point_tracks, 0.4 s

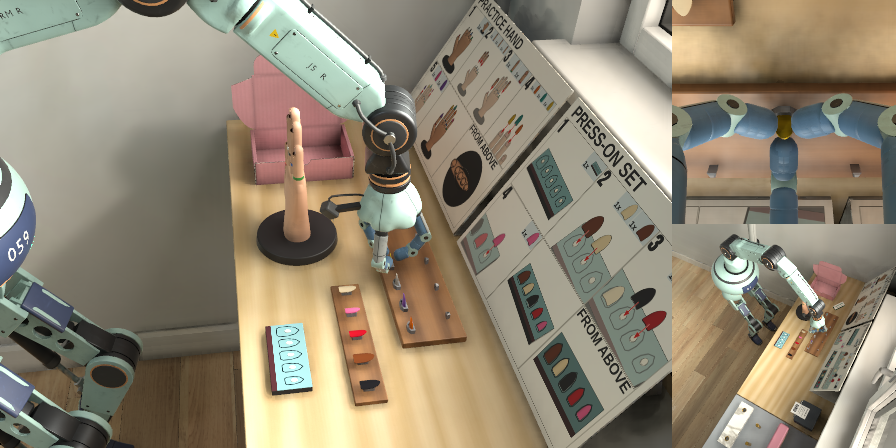R 84 56 1087, 5 77 63, 36 -61 71, 11, tips 0 -13 133, 12 7 133, -12 7 133. Camera 747, 2 -78 -62
0: (388.6, 197.6, 1.011)
1: (385.9, 265.0, 1.076)
2: (392.0, 252.1, 1.098)
3: (0.000, -0.013, 0.133)
4: (0.012, 0.007, 0.133)
5: (-0.012, 0.007, 0.133)

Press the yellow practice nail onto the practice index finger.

0: (388.8, 197.5, 1.011)
1: (387.2, 262.6, 1.080)
2: (391.0, 254.3, 1.094)
3: (0.000, -0.006, 0.133)
4: (0.005, 0.002, 0.133)
5: (-0.006, 0.003, 0.133)
